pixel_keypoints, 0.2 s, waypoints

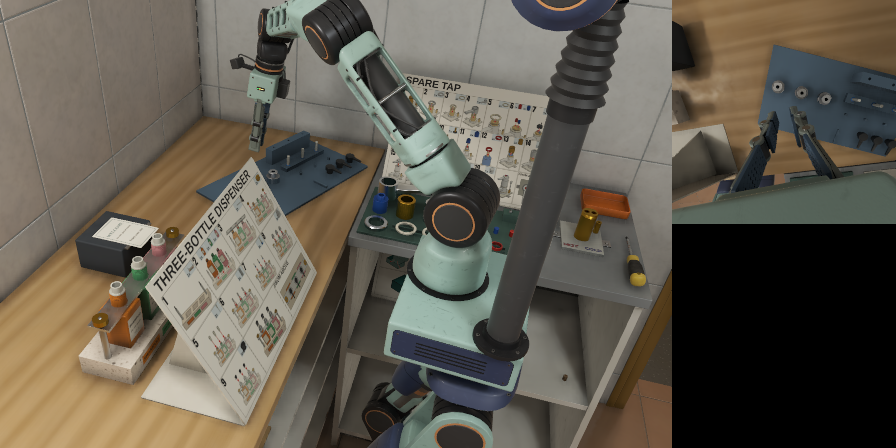R -189 -202 1472, -22 79 57, 18 -55 82, 22. Base. Camera 1722, 7 -82 -57

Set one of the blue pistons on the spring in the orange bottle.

R440301538430372538434362537 B500500500
